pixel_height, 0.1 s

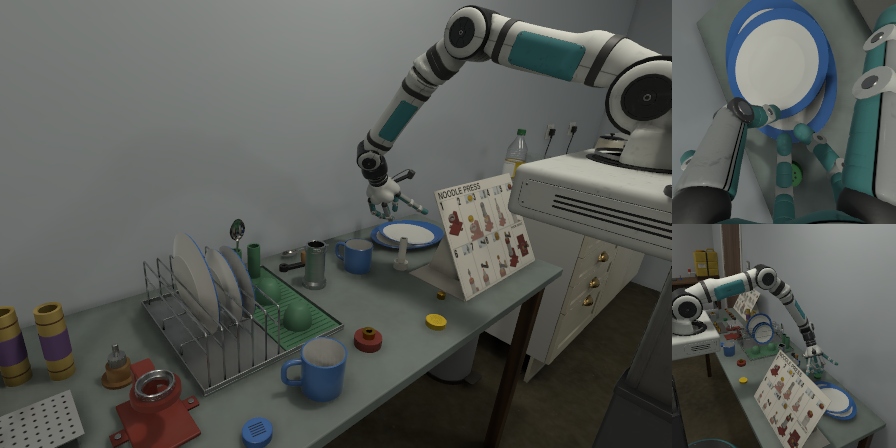R 208 428 1220, 40 82 41, -56 57 -60, 23, tips 0 -20 146, 110 -36 132, 11 16 146, -11 16 146, -108 -35 133. Base. Camera 552, 2 37 93, 100 -6 0

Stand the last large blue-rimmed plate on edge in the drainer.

R390216107500500500501t500500500i503499497m500500500r500500500l495499496 B500500500
